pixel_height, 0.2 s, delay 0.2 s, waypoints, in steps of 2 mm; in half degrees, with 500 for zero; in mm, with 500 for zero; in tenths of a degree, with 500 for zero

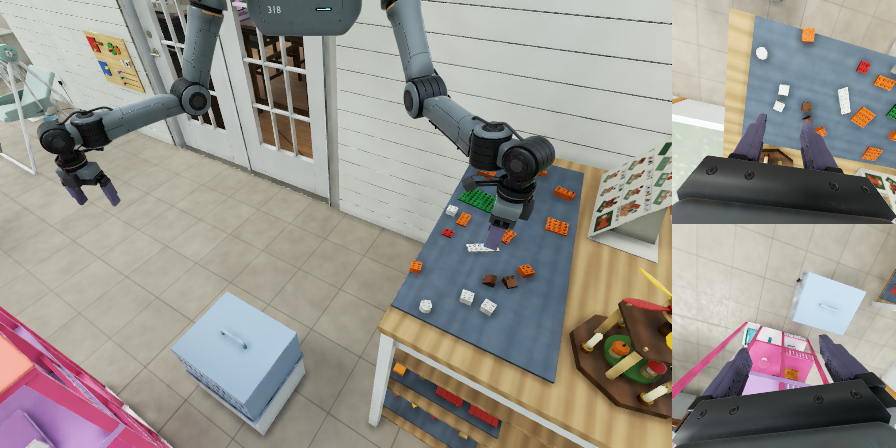R -725 631 769, 0 100 0, 100 0 -8, 94. L 350 567 536, 0 100 0, 47 0 88, 48. Base. Camera 1698, -2 70 72, 100 2 0

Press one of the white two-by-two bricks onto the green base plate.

R099201531 L492236563500500500500 B500500500
